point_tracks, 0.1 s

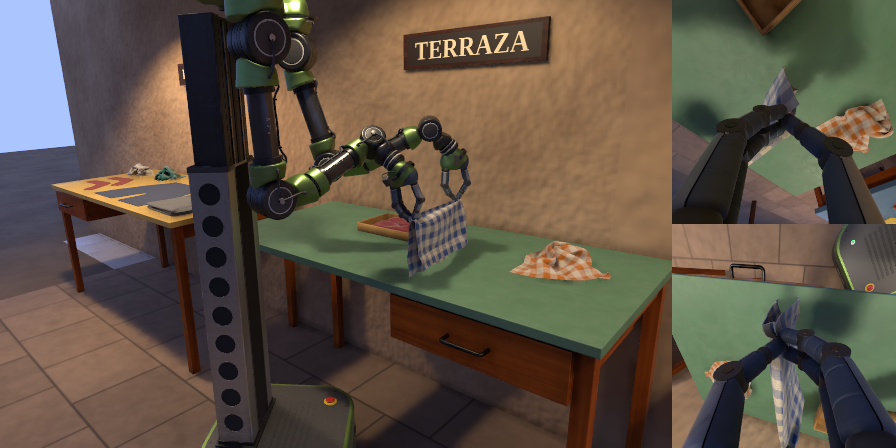R 212 -25 1394, 25 96 13, -78 12 61, 0, tips 0 -7 146, 12 5 147, -12 4 147. L 391 -92 1612, 11 97 20, 99 -12 2, 0, tips 0 5 146, 12 -5 147, -12 -5 147. Base. Camera 1355, -4 -96 -26
0: (400.6, 172.7, 1.379)
1: (413.5, 213.8, 1.388)
2: (407.3, 214.7, 1.400)
3: (0.000, -0.007, 0.146)
4: (0.012, 0.005, 0.147)
5: (-0.012, 0.004, 0.147)
10: (453.0, 157.7, 1.588)
11: (458.4, 194.3, 1.612)
12: (452.3, 195.0, 1.612)
13: (0.000, 0.005, 0.146)
14: (0.012, -0.005, 0.147)
15: (-0.012, -0.005, 0.147)
base: (0.000, 0.000, 0.000)

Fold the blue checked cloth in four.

0: (387.3, 171.3, 1.402)
1: (402.1, 211.0, 1.413)
2: (395.9, 212.2, 1.425)
3: (0.000, 0.014, 0.134)
4: (0.012, -0.010, 0.139)
5: (-0.012, -0.011, 0.139)
10: (442.6, 156.1, 1.614)
11: (448.6, 192.1, 1.637)
12: (442.7, 192.9, 1.635)
13: (0.000, -0.014, 0.135)
14: (0.012, 0.010, 0.139)
15: (-0.012, 0.010, 0.139)
